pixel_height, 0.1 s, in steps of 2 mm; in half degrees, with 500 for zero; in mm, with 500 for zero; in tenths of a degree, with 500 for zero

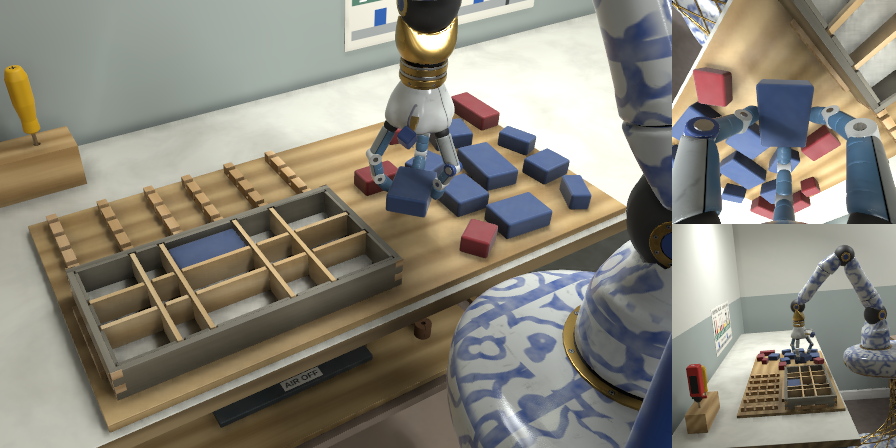R 110 542 823, 0 100 1, -70 0 71, 55, tips 0 -38 146, 32 20 146, -27 16 145. Base. Camera 1427, 0 60 80, 100 0 0

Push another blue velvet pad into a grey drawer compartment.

R401178452500520500485t500512497i488487496m507495498
